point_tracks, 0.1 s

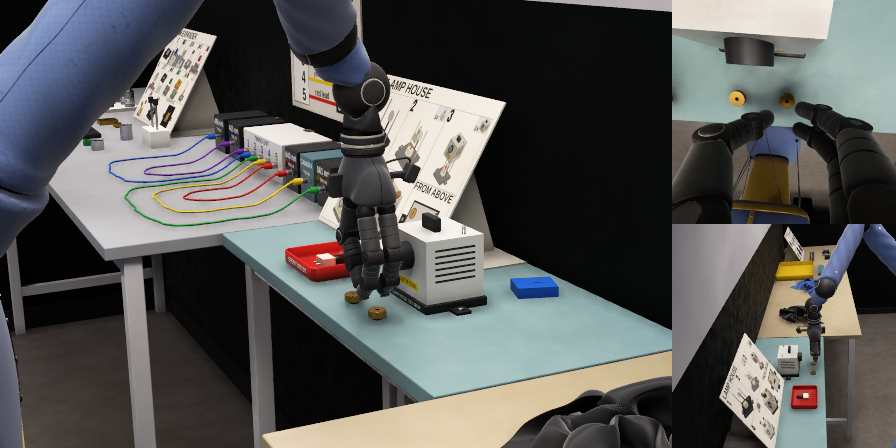R 42 76 1553, 3 97 25, 40 22 -89, 25, tips 0 -25 176, 15 23 178, -15 23 178. Base. Camera 525, -3 -97 -25
0: (363.2, 193.3, 1.523)
1: (358.8, 273.2, 1.573)
2: (372.5, 281.9, 1.533)
3: (0.000, -0.025, 0.176)
4: (0.015, 0.023, 0.178)
5: (-0.015, 0.023, 0.178)
base: (0.000, 0.000, 0.000)

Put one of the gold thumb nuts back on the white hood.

0: (369.7, 201.1, 1.529)
1: (365.1, 280.5, 1.580)
2: (378.9, 289.3, 1.540)
